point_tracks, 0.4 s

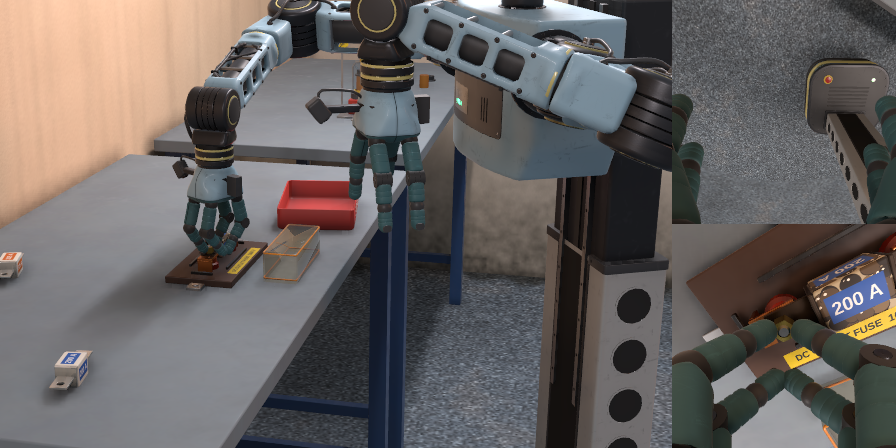R -188 35 1772, -1 95 30, 65 -22 73, 8, tips 18 -12 130, 19 12 130, -19 6 128, -19 -6 128. L 56 -24 1283, 0 95 30, -24 -29 93, 112, tips 19 66 131, 19 -66 131, -19 -66 131, -19 66 131. Base. Camera 1466, 0 -95 -30
0: (214.0, 171.7, 1.737)
1: (209.5, 247.2, 1.762)
2: (222.2, 243.0, 1.783)
3: (0.018, -0.012, 0.130)
4: (0.019, 0.012, 0.130)
5: (-0.019, 0.006, 0.128)
6: (-0.019, -0.006, 0.128)
10: (385.6, 98.4, 1.247)
11: (369.0, 186.9, 1.344)
12: (401.0, 218.4, 1.222)
13: (0.019, 0.066, 0.131)
14: (0.019, -0.066, 0.131)
15: (-0.019, -0.066, 0.131)
16: (-0.019, 0.066, 0.131)
base: (0.000, 0.000, 0.000)

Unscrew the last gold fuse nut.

0: (210.1, 171.8, 1.734)
1: (202.7, 247.0, 1.762)
2: (221.9, 244.0, 1.776)
3: (0.018, -0.015, 0.131)
4: (0.019, 0.015, 0.130)
5: (-0.019, 0.009, 0.128)
6: (-0.019, -0.009, 0.128)
10: (386.1, 98.2, 1.248)
11: (369.3, 186.7, 1.345)
12: (401.3, 218.0, 1.222)
